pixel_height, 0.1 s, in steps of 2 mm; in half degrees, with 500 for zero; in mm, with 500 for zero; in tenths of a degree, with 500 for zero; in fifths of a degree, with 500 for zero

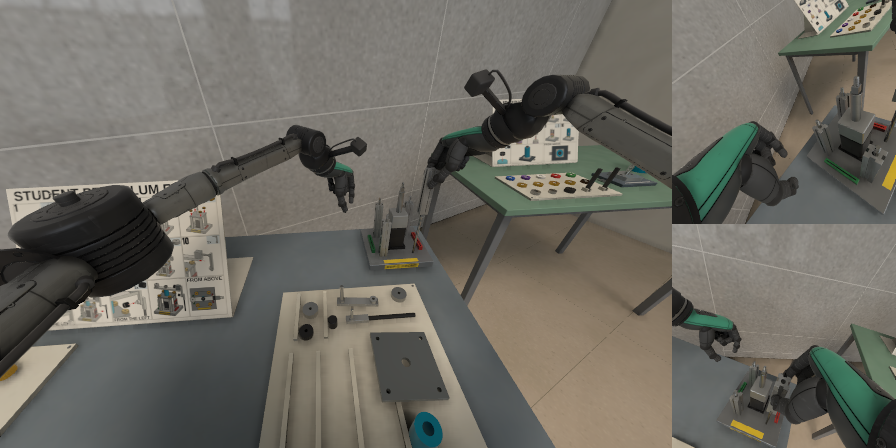R 204 209 461, -41 91 1, -5 -3 100, 7, tips 17 32 124, 16 61 126, 7 45 63, -10 43 56, -22 42 51. L 24 305 536, 17 98 -6, -38 1 -92, 19, tips 15 -23 124, 15 -71 125, 6 -43 74, -10 -40 66, -22 -39 59. Base. Head 6 21. Camera 1208, -2 57 82, 100 3 0

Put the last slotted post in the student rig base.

R429182496500500500493t501516495i502484495m500500500r500500499l500500500 L347202451500500500499t500500500i500501500m500500500r500500499l501500500 B500500500
